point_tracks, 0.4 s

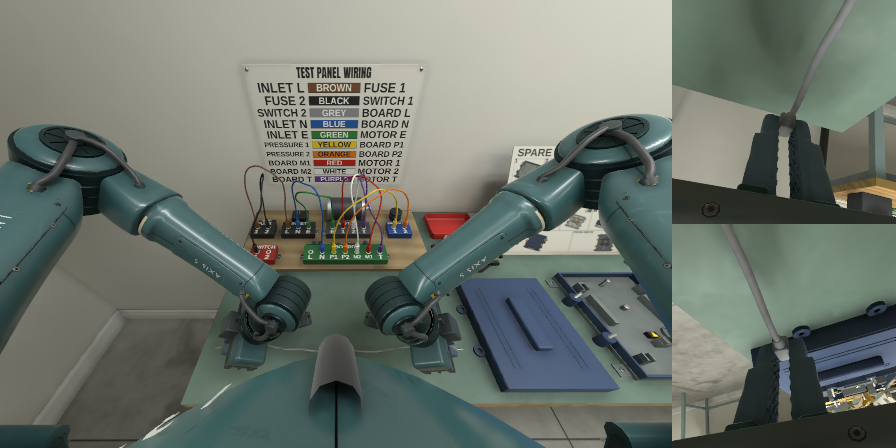R 208 227 416, 63 56 53, 7 -73 68, 10. L -203 232 429, -63 57 53, 6 71 -70, 10. Base. Head 0 43. Camera 517, 0 -73 -68
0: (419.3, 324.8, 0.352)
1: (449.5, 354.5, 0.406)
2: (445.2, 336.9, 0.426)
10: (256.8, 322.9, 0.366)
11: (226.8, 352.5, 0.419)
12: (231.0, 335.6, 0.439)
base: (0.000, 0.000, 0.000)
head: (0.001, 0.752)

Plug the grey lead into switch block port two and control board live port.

0: (417.6, 293.7, 0.336)
1: (432.3, 326.3, 0.407)
2: (432.5, 315.1, 0.418)
10: (235.6, 293.9, 0.358)
11: (225.2, 325.7, 0.428)
12: (226.1, 315.1, 0.441)
head: (0.000, 0.751)
